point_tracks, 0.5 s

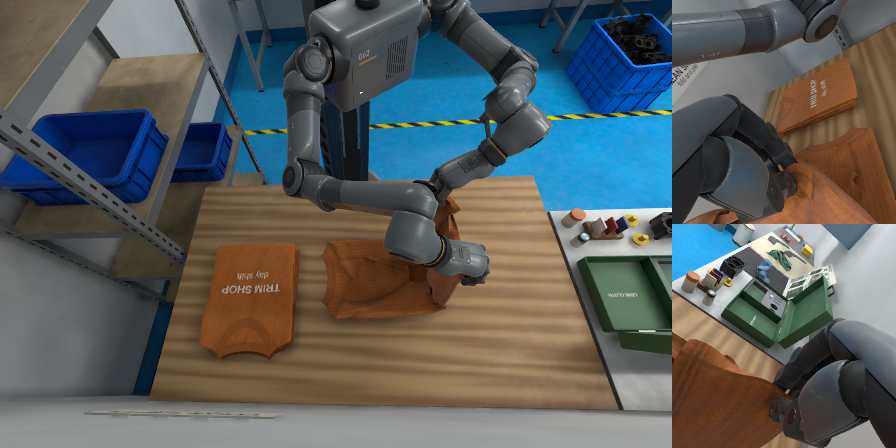R 270 96 656, 24 47 85, 97 -4 -25, 1, tips 18 43 121, 25 61 126, 6 61 126, -13 51 121. L 253 -75 744, -9 53 84, 93 -26 27, 0, tips 17 -45 120, 25 -61 125, 6 -60 125, -13 -53 121. Base. Camera 957, -8 -48 -87
0: (467.0, 244.5, 0.554)
1: (455.0, 267.5, 0.659)
2: (465.3, 267.5, 0.653)
3: (0.018, 0.043, 0.121)
4: (0.025, 0.061, 0.126)
5: (0.006, 0.061, 0.126)
6: (-0.013, 0.051, 0.121)
10: (459.8, 157.6, 0.643)
11: (441.7, 191.5, 0.746)
12: (434.8, 193.4, 0.741)
13: (0.017, -0.045, 0.120)
14: (0.025, -0.061, 0.125)
15: (0.006, -0.060, 0.125)
16: (-0.013, -0.053, 0.121)
base: (0.000, 0.000, 0.000)

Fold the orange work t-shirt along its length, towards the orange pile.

0: (481.6, 245.5, 0.564)
1: (467.8, 268.2, 0.668)
2: (477.6, 268.1, 0.663)
3: (0.023, 0.075, 0.103)
4: (0.023, 0.033, 0.113)
5: (0.006, 0.045, 0.118)
10: (473.0, 161.1, 0.652)
11: (453.3, 194.0, 0.756)
12: (446.7, 195.9, 0.751)
13: (0.023, -0.074, 0.103)
14: (0.023, -0.035, 0.114)
15: (0.006, -0.046, 0.119)
